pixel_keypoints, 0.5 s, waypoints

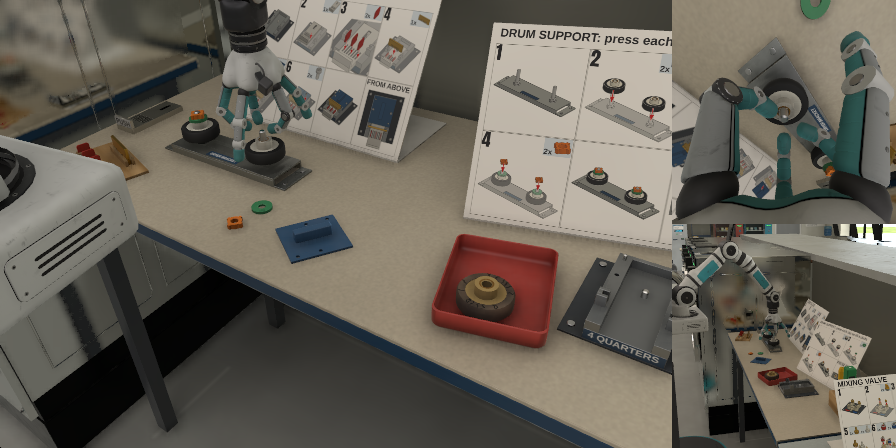R -132 -168 1042, 6 81 58, -81 -30 50, 33, tips 0 -25 132, 91 -30 144, 14 20 131, -15 20 132, -92 -30 144. Camera 1402, -6 -81 -58

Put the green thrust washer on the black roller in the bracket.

R407267402434379406404366414t500494500i521494485m504505500r496505501l480493486
